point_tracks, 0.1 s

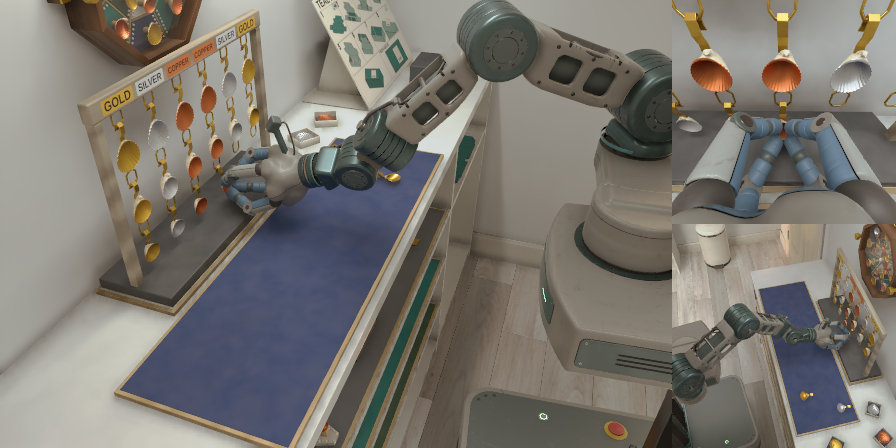R -188 -74 1100, -87 10 49, 50 21 84, 11, tips 0 -16 157, 15 0 156, 0 14 156, -15 0 156. Base. Camera 631, -2 -82 -57
0: (287.2, 174.3, 1.042)
1: (228.3, 181.1, 1.087)
2: (239.1, 185.5, 1.113)
3: (0.000, -0.016, 0.157)
4: (0.015, 0.000, 0.156)
5: (0.000, 0.014, 0.156)
6: (-0.015, 0.000, 0.156)
base: (0.000, 0.000, 0.000)

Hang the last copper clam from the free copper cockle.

0: (287.1, 174.2, 1.042)
1: (230.3, 181.8, 1.092)
2: (237.2, 184.7, 1.109)
3: (0.000, -0.013, 0.155)
4: (0.010, 0.000, 0.153)
5: (0.000, 0.009, 0.153)
6: (-0.010, 0.000, 0.153)
